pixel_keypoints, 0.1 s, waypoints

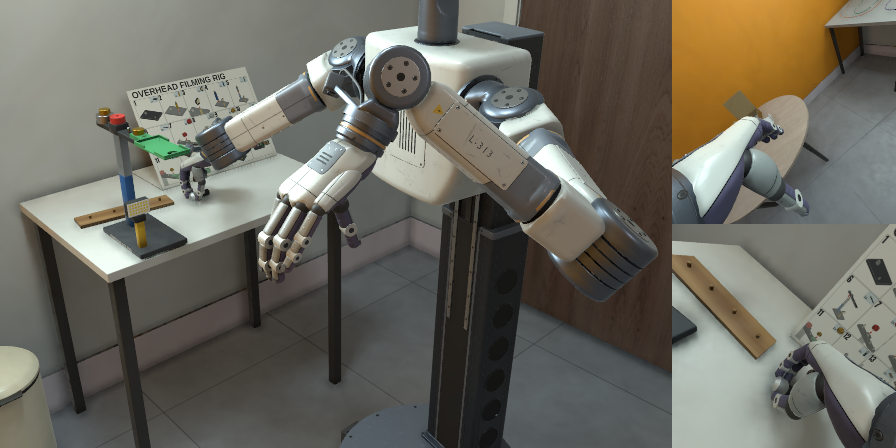R -399 -83 2016, -4 92 40, -78 -28 56, 20, tips 15 28 124, 24 63 126, 6 63 126, -10 40 64, -21 39 58. L -28 33 850, 0 90 45, 84 -24 48, 96, tips 15 12 123, 21 -106 124, 4 -106 125, -13 -107 122, -28 -104 102. Base. Camera 841, 0 -90 -45

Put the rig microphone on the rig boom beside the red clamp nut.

R357389498361451500355448496t502515496i499493498m500493497r500500497l501500497 L474397499 B500500500
